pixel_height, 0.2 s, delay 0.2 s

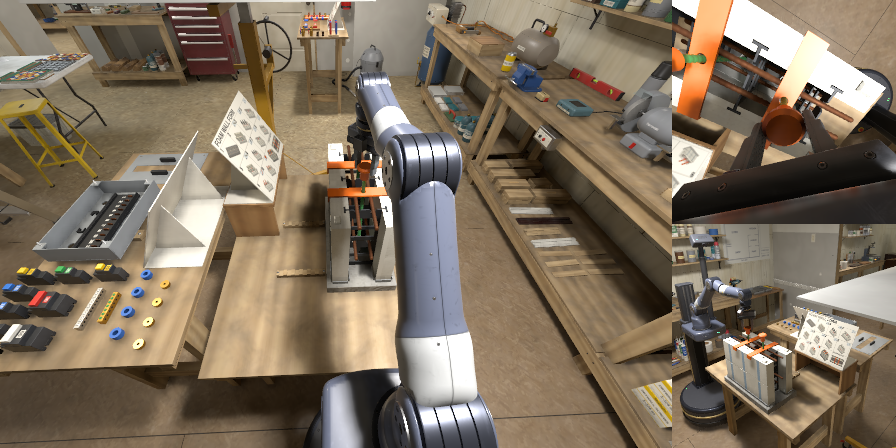R 88 473 657, 1 100 1, 73 0 -68, 48. Base. Head -1 48. Camera 919, 0 74 67, 100 0 0

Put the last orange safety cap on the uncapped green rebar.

R364167444500500500527 E500500
